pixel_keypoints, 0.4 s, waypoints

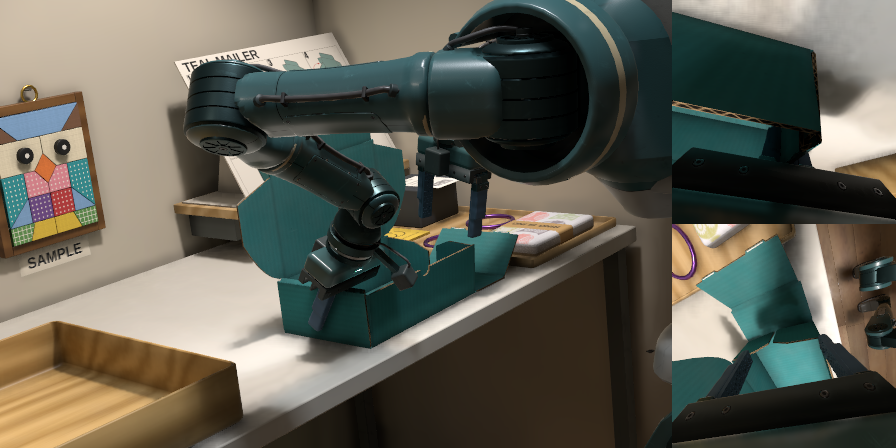R 169 -8 1602, -3 94 35, 64 28 -72, 93. L -19 129 1474, -29 78 56, -66 26 -71, 9. Base. Camera 1273, -12 -97 -23

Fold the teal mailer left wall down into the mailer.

R615377501609482493612503509 L511570504481672505491665501 B500500500
